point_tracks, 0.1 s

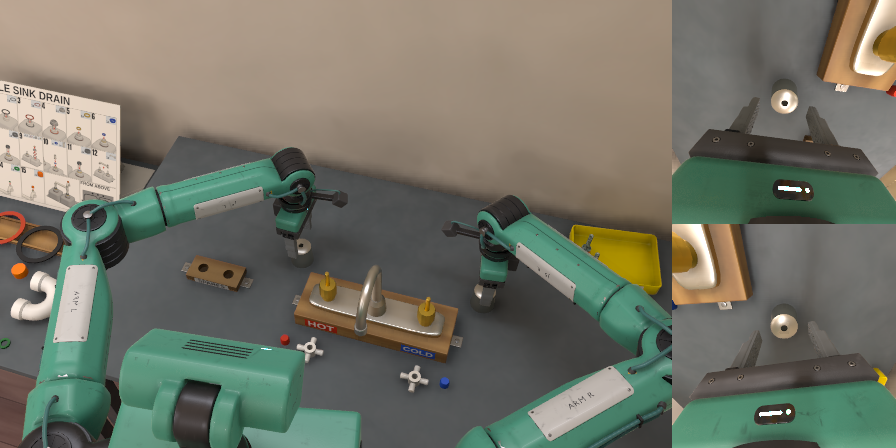R 302 120 1404, 3 61 79, 19 -78 60, 69. L -77 30 1487, 3 62 79, -33 75 -58, 70. Base. Camera 1260, -3 -62 -79
0: (495.1, 247.9, 1.309)
1: (484.6, 301.8, 1.377)
2: (487.3, 264.6, 1.430)
10: (294.8, 200.8, 1.393)
11: (291.1, 253.5, 1.461)
12: (306.3, 221.5, 1.513)
base: (0.000, 0.000, 0.000)

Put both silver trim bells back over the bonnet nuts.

0: (494.9, 248.2, 1.310)
1: (484.4, 302.1, 1.378)
2: (487.2, 264.9, 1.431)
10: (294.8, 201.7, 1.394)
11: (291.2, 254.3, 1.462)
12: (306.3, 222.3, 1.514)
